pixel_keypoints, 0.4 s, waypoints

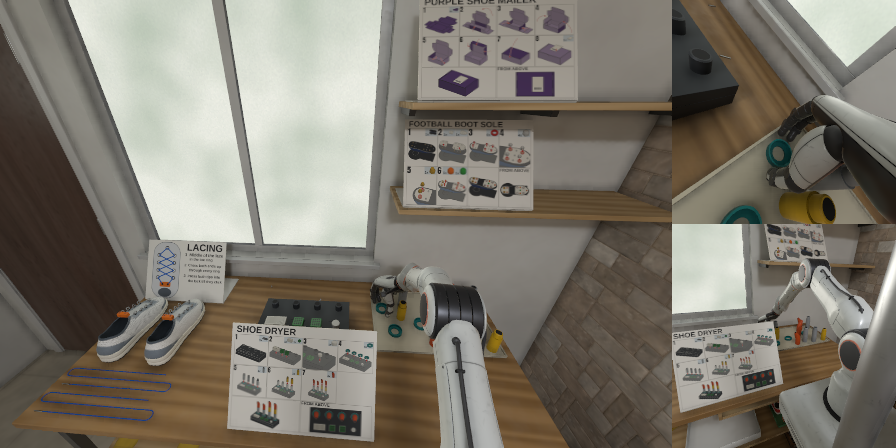R 205 365 1090, 0 89 46, -38 -42 82, 67, tips 22 22 177, 34 110 178, 8 111 178, -14 57 94, -30 55 84. Base. Camera 853, 0 -89 -46

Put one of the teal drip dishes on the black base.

R547589500549630505541613495t500505500i500495500m500495500r500500500l500500500 B500500500
